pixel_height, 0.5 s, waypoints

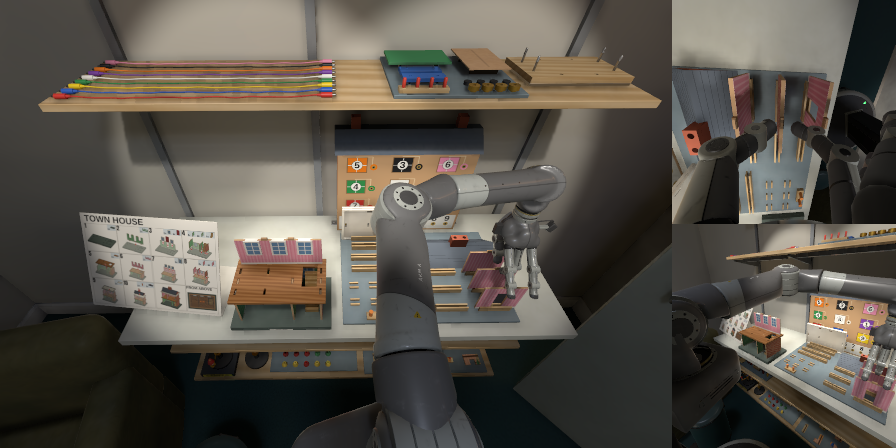R 492 737 588, 0 100 -8, 1 -8 -100, 18, tips 0 -22 176, 30 124 157, 0 20 178, -30 125 157. Base. Camera 889, 0 70 72, 100 0 0

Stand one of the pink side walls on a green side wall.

R496269120500500500499t500501500i500500500m500500500r500500500 B500500500
